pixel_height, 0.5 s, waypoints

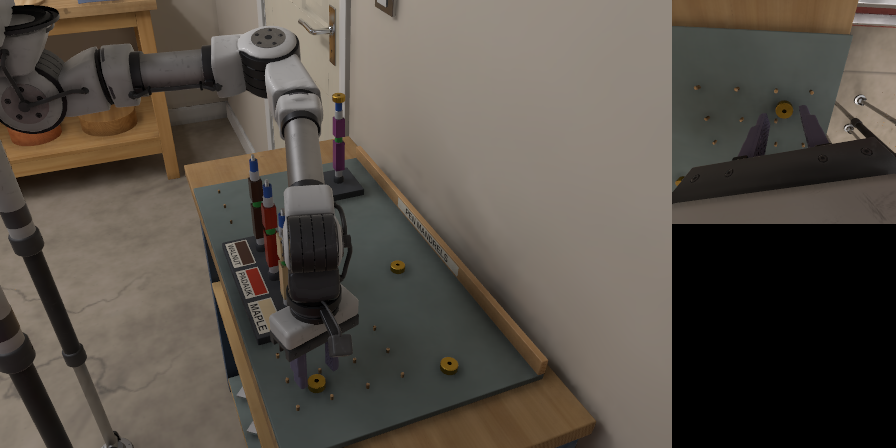R -28 636 537, 0 100 0, -81 0 -59, 42. Base. Camera 685, 0 58 81, 100 0 0

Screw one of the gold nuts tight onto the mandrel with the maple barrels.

R316378028
